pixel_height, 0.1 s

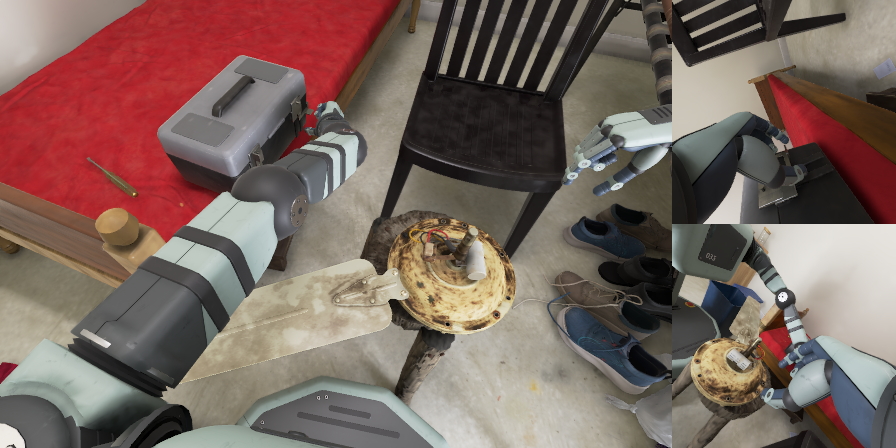R 327 344 297, -30 94 -14, -95 -29 13, 22, tips 12 15 105, 12 63 106, 6 37 62, -9 34 55. L -52 548 660, -66 55 52, -55 11 -82, 23, tips 12 -15 104, 12 -64 105, 6 -37 63, -8 -34 55. Camera 599, 0 83 56, 100 0 0

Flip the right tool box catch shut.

R585182255500500500501t500500500i500500500m500500499r500500500 L307122045500500500501t500500501m500500499r500500500
